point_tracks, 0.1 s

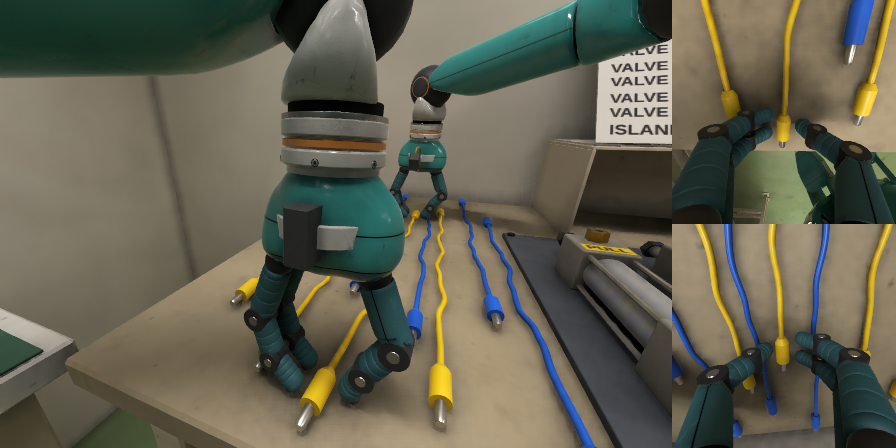R 169 -29 575, -1 91 41, -92 -17 37, 24, tips 0 -21 145, 12 20 147, -12 20 146. L -9 109 200, -5 96 29, 91 16 -38, 24, tips 0 21 145, 12 -20 146, -12 -20 146. Base. Head -25 20. Camera 190, 0 -94 -34
0: (421.5, 152.4, 0.526)
1: (424.4, 211.2, 0.567)
2: (403.4, 208.1, 0.583)
3: (0.000, -0.021, 0.145)
4: (0.012, 0.020, 0.147)
5: (-0.012, 0.020, 0.146)
10: (330.3, 213.7, 0.165)
11: (351.2, 380.5, 0.192)
12: (298.1, 358.9, 0.208)
13: (0.000, 0.021, 0.145)
14: (0.012, -0.020, 0.146)
15: (-0.012, -0.020, 0.146)
base: (0.000, 0.000, 0.000)
head: (-0.435, 0.348)

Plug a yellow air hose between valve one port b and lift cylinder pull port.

0: (421.3, 154.3, 0.527)
1: (424.2, 212.8, 0.568)
2: (403.3, 209.7, 0.584)
3: (0.000, -0.021, 0.146)
4: (0.012, 0.021, 0.147)
5: (-0.012, 0.020, 0.147)
10: (330.1, 218.7, 0.166)
11: (351.4, 383.9, 0.193)
12: (298.1, 362.1, 0.209)
13: (0.000, 0.022, 0.145)
head: (-0.435, 0.347)
